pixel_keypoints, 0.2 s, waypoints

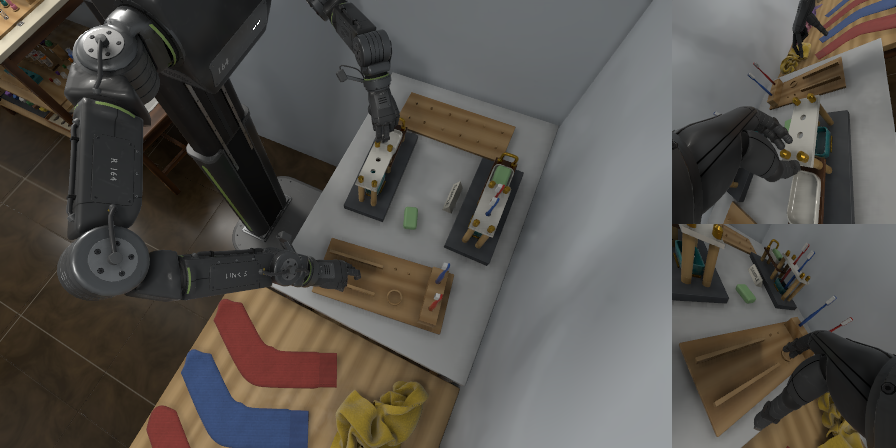R -3 124 883, 8 39 92, 99 -14 -2, 81, tips 13 -11 103, 20 89 104, 5 89 105, -8 34 56, -18 33 50. L 107 -234 963, 7 41 91, -28 -87 41, 23, tips 13 -22 105, 20 -57 106, 5 -58 105, -8 -34 55, -18 -34 50. Base. Camera 978, -8 -39 -92

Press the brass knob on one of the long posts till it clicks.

R493555500t500500500i500500500m500500500r500500499l500500499 L549277467543318476551346467t500512500i500488500m500489501r500500500l500501500 B499501500
